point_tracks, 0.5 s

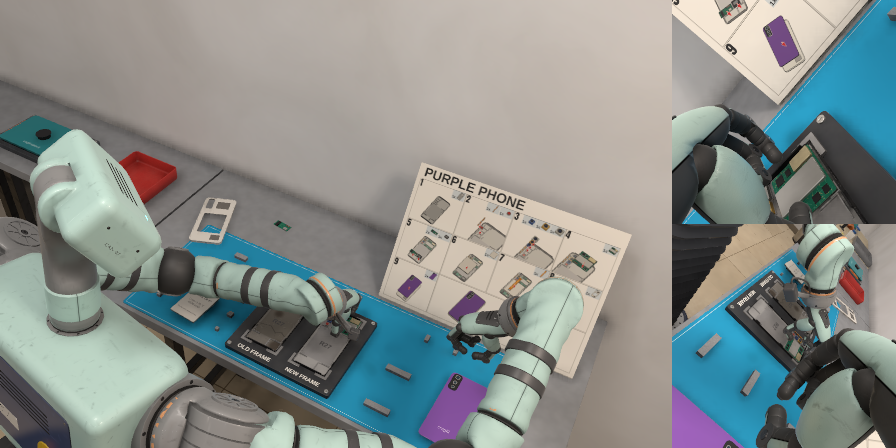R 223 219 1110, -4 75 66, -85 -38 38, 1, tips 15 29 91, 15 50 92, 6 36 62. L 20 200 1344, -4 70 71, -49 61 -62, 23, tips 13 -14 91, 14 -63 92, 5 -37 63. Base. Camera 1053, 4 -75 -66
0: (481.9, 306.3, 1.031)
1: (474.2, 357.3, 1.106)
2: (462.5, 351.6, 1.114)
3: (0.015, 0.029, 0.091)
4: (0.015, 0.050, 0.092)
5: (0.006, 0.036, 0.062)
10: (347.9, 284.2, 1.258)
11: (339.8, 329.4, 1.330)
12: (350.1, 314.5, 1.357)
13: (0.013, -0.014, 0.091)
14: (0.014, -0.063, 0.092)
15: (0.005, -0.037, 0.063)
base: (0.000, 0.000, 0.000)

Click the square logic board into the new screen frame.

0: (482.0, 306.4, 1.031)
1: (474.3, 357.5, 1.106)
2: (462.5, 351.7, 1.114)
3: (0.014, 0.029, 0.091)
5: (0.006, 0.037, 0.062)
10: (347.5, 283.4, 1.263)
11: (340.5, 328.4, 1.335)
12: (348.5, 317.1, 1.357)
13: (0.014, -0.020, 0.091)
14: (0.015, -0.054, 0.092)
15: (0.005, -0.037, 0.062)
